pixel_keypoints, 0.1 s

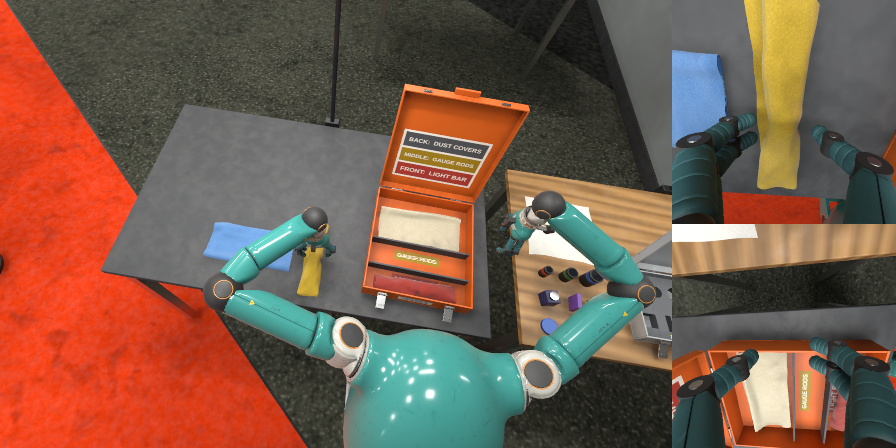R 520 47 1071, -3 40 92, -18 90 -39, 55, tips 0 -37 145, 12 36 147, -12 36 146. L -69 95 1157, -5 46 89, 99 13 -2, 60, tips 0 39 145, 12 -38 147, -12 -37 147. Base. Camera 1124, 5 -46 -89

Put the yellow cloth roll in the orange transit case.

R686498500665502502666540498t500500500i500500500m500500500 L478521510491546509466540510t500500500i500499500m500500500 B500500500
